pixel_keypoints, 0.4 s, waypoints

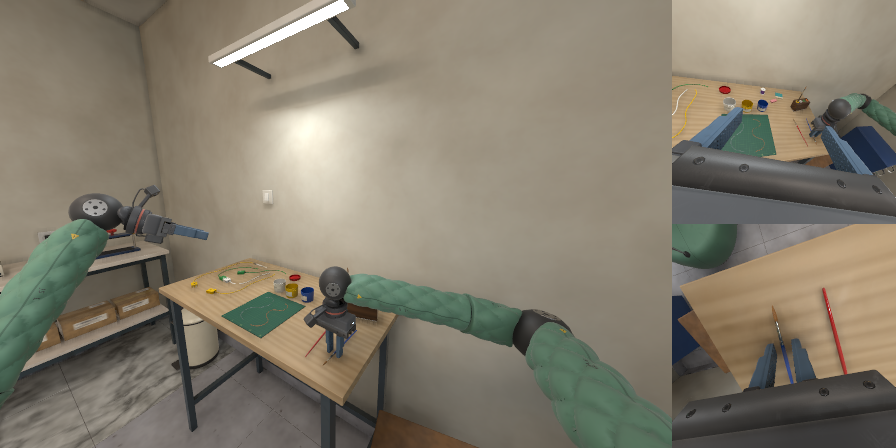R -3 364 649, 0 98 19, -81 -11 57, 22. L -383 28 633, 77 26 58, 59 3 -81, 110. Camera 492, 0 -98 -19

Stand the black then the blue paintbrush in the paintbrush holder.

R498630500501688510495684491 L311497500367516500362511500
